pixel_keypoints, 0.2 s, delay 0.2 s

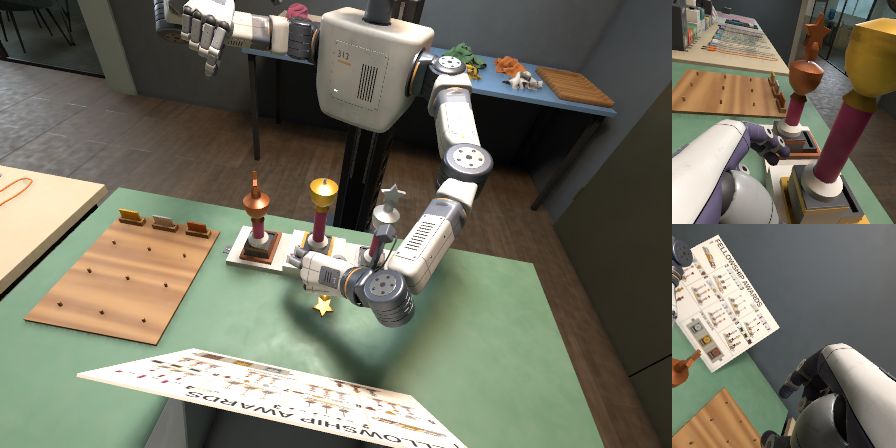R -234 -288 612, -32 87 37, 20 44 -87, 22, tips 15 21 124, 15 73 126, 6 43 74, -10 40 66, -21 39 59. L -37 70 702, -13 -9 99, 97 18 14, 72, tips 15 -3 125, 24 -90 126, 6 -90 125, -10 -40 66, -21 -39 60. Base. Camera 1417, 12 -71 -69

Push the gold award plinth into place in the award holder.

R387163500377270504374271496t500499500i500500500m500500500r500500500l500500500 L486557532502546527460535526t500500500i500500500m500500500r500500500l500500500
